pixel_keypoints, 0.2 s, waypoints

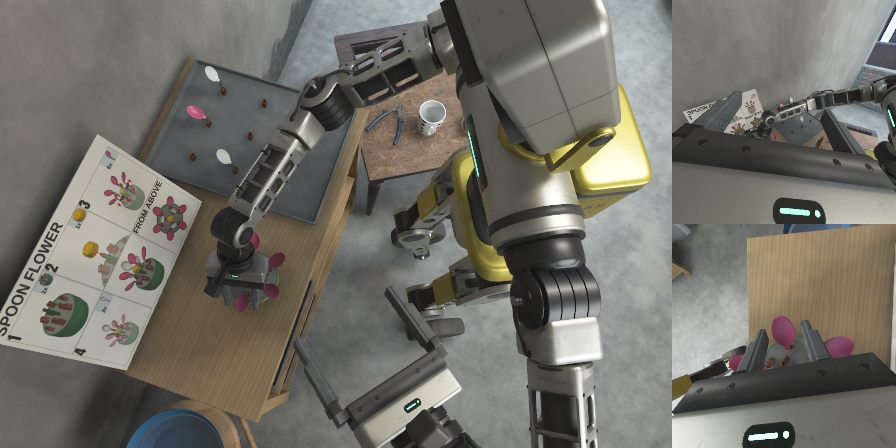R -195 160 990, -6 73 68, -99 -12 4, 46. L 16 109 527, -53 -75 40, 84 -42 33, 110. Base. Camera 1113, 0 -30 -96

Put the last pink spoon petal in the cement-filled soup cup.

R400553490420615491389609491 B500500500
